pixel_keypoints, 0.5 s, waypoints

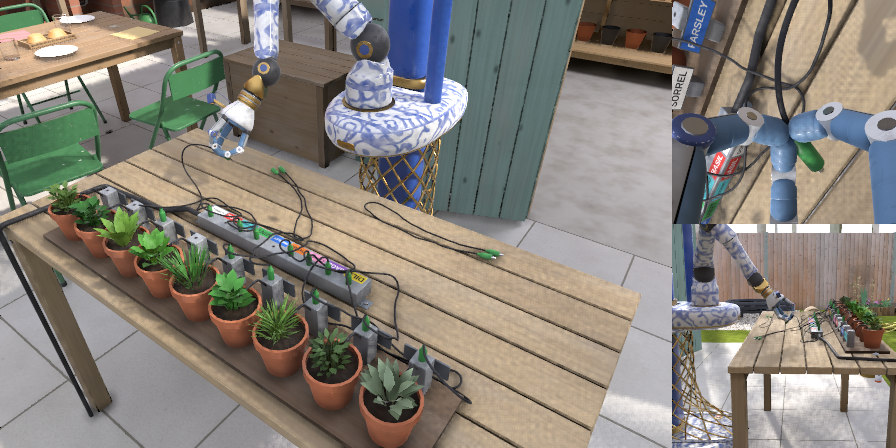R -316 -188 1330, -53 84 5, 47 25 85, 0, tips 0 -5 133, 10 7 134, -6 4 134. Base. Camera 736, -1 -81 -58

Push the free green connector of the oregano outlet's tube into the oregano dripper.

R386337519354381500355384496t500507495i492495494m510494493 B500500500
